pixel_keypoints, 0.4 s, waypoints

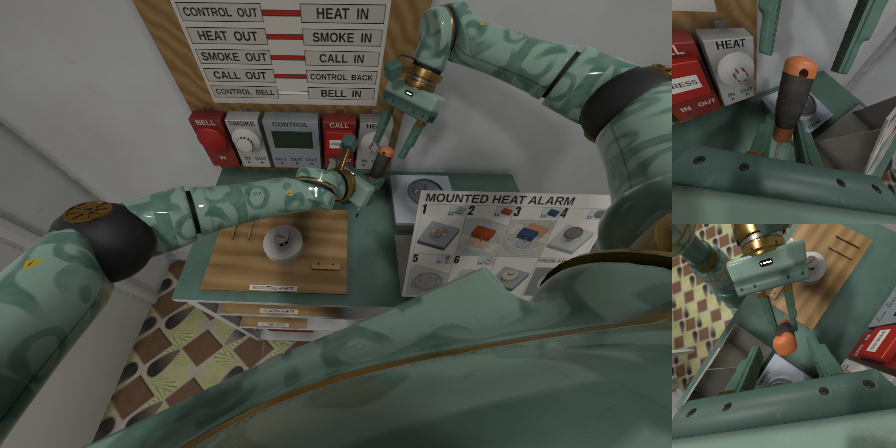R 122 -176 552, -32 75 58, -69 -60 40, 62. L 91 -110 602, 62 -24 75, 70 60 -39, 27. Base. Camera 1512, 0 -54 -84

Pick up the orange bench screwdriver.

R567334561557424556530398552 L507440500540435509533428491 B500500500
